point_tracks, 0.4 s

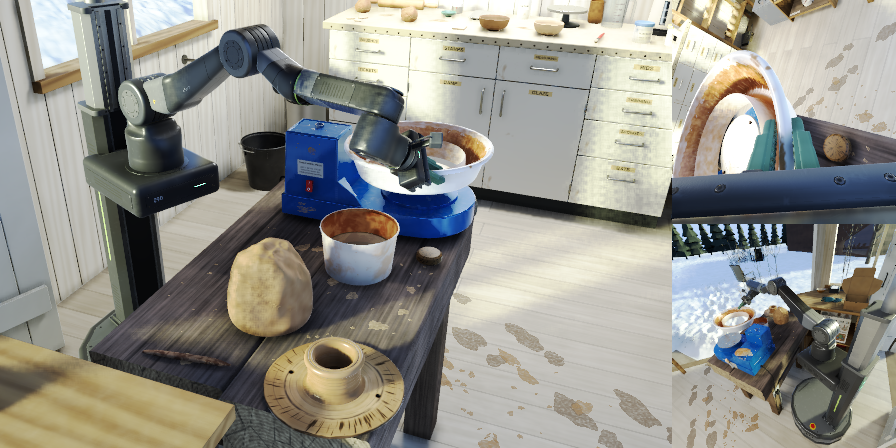R 212 -103 1387, 64 24 73, 9 92 -37, 14. Base. Camera 801, 1 -88 -47
0: (404.0, 156.0, 1.299)
1: (435.3, 166.4, 1.393)
2: (437.6, 181.1, 1.380)
base: (0.000, 0.000, 0.000)

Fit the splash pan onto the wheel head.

0: (422.0, 144.4, 1.376)
1: (448.1, 156.3, 1.472)
2: (449.9, 164.3, 1.465)
